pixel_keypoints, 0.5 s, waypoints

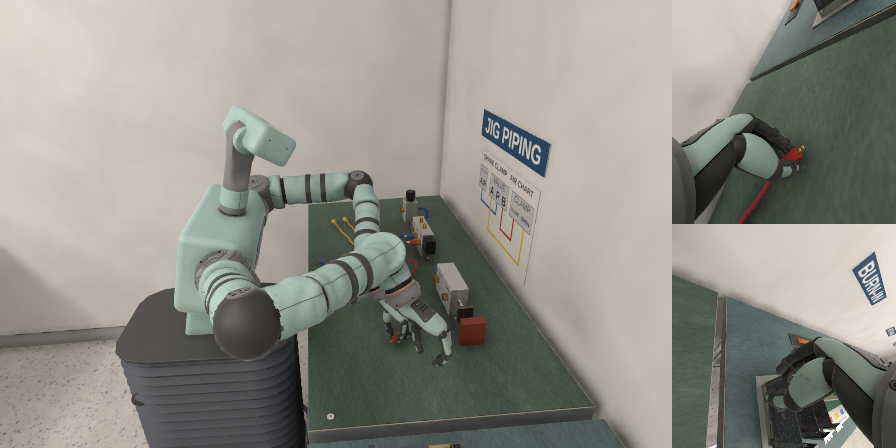R 172 238 780, 5 89 44, 75 26 -61, 25, tips 13 20 105, 17 58 105, 3 58 105. L 156 292 1101, 2 89 46, -84 -24 49, 9, tips 12 -28 105, 19 -49 107, 3 -50 105. Base. Camera 781, -5 -90 -44

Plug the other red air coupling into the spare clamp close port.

R595612500582684498602698502t500500500i500500500m500500501 L559590486555646482562650486t502480492i498516493m500507497 B500500500
